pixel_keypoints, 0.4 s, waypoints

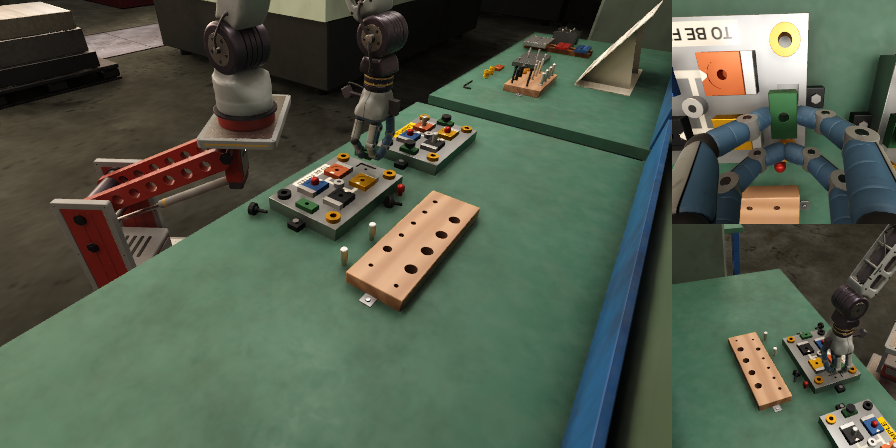R 84 -165 913, -2 79 61, 61 -47 63, 17, tips 18 -16 145, 18 17 146, -18 5 141, -18 -5 142. Base. Camera 503, 2 -79 -61

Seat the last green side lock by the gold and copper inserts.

R539329516532406520537400510t500529485i500459475m500473482r500526483 B500500500
